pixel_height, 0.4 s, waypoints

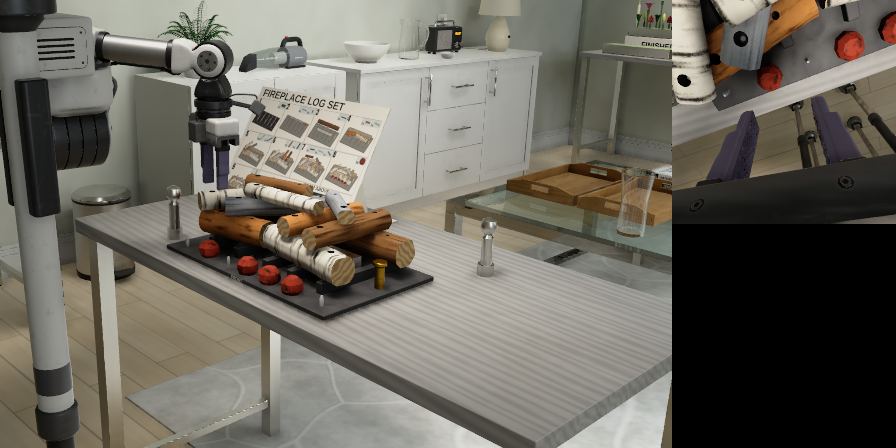R -218 395 1510, 0 100 -1, 57 -1 -82, 47. Base. Camera 565, 1 30 95, 100 -2 0

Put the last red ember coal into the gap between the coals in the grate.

R205170150501488501510
